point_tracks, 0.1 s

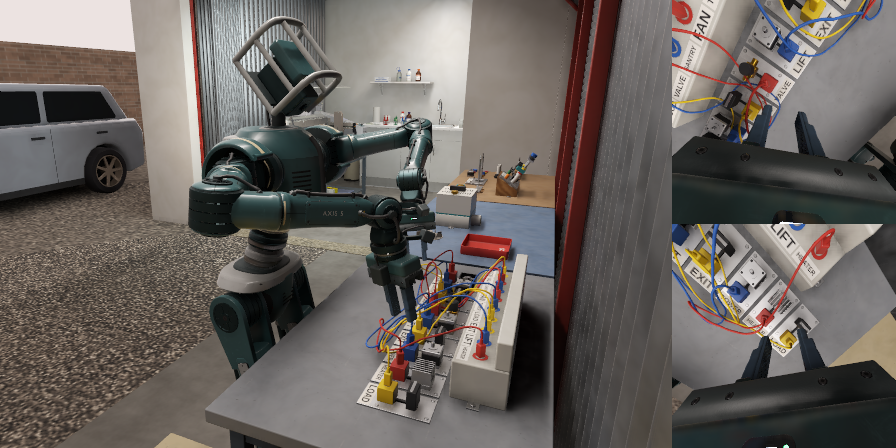R 132 173 945, 23 94 26, 56 9 -83, 37. L 218 89 1301, 9 99 10, -99 8 7, 33. Base. Camera 603, 1 -96 -28
0: (390.0, 254.8, 0.914)
1: (392.6, 307.4, 0.969)
2: (412.0, 314.4, 0.922)
10: (411.9, 211.8, 1.289)
11: (405.1, 256.4, 1.303)
12: (424.9, 254.9, 1.300)
base: (0.000, 0.000, 0.000)

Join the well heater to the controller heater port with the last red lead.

0: (381.8, 250.4, 0.927)
1: (373.7, 302.8, 0.991)
2: (407.5, 313.5, 0.914)
10: (415.3, 205.2, 1.324)
11: (401.2, 248.1, 1.354)
12: (434.7, 245.8, 1.345)
